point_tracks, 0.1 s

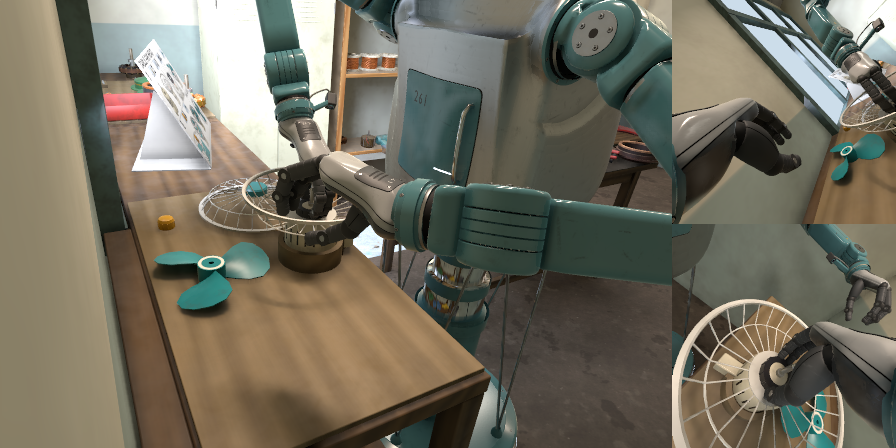R -38 -36 772, -6 89 46, 40 44 -80, 48, tips 13 13 124, 22 76 125, 4 76 126. L -37 -5 514, -63 43 65, 56 83 -1, 28, tips 15 -25 125, 21 -68 125, 4 -69 125. Base. Camera 440, 6 -89 -46
0: (315.6, 131.9, 0.717)
1: (305.6, 193.8, 0.799)
2: (320.4, 209.9, 0.745)
3: (0.013, 0.013, 0.124)
4: (0.022, 0.076, 0.125)
5: (0.004, 0.076, 0.126)
10: (375.8, 163.8, 0.437)
11: (314.3, 236.6, 0.514)
12: (290.3, 201.0, 0.515)
13: (0.015, -0.025, 0.125)
14: (0.021, -0.068, 0.125)
15: (0.004, -0.069, 0.125)
base: (0.000, 0.000, 0.000)

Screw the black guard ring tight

0: (314.8, 131.8, 0.717)
1: (307.9, 195.1, 0.794)
2: (315.6, 208.2, 0.749)
3: (0.016, 0.028, 0.123)
4: (0.021, 0.069, 0.124)
5: (0.004, 0.070, 0.124)
10: (376.6, 163.7, 0.437)
11: (315.0, 236.6, 0.514)
12: (290.8, 200.8, 0.514)
15: (0.004, -0.068, 0.125)
